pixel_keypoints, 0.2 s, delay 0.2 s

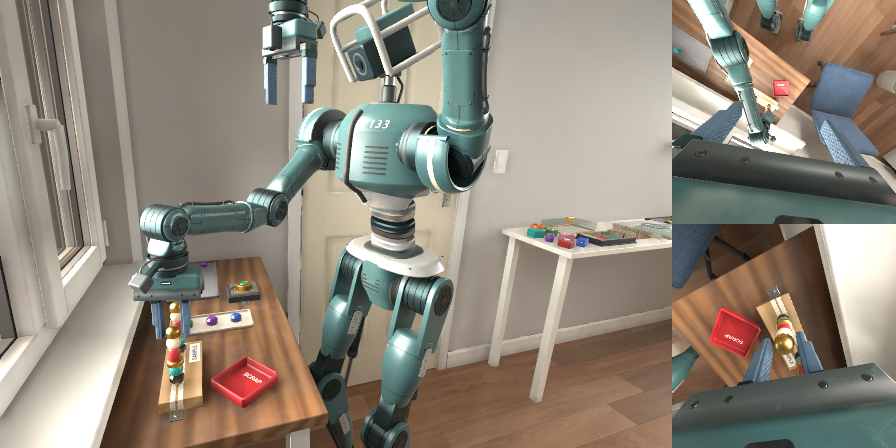R -305 200 680, -5 97 25, -99 -1 -17, 33. L -89 -236 678, -4 96 26, 66 22 -72, 110. Base. Camera 1287, 4 -96 -26

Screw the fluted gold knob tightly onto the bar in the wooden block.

R333567499351650517321663482 L452205500
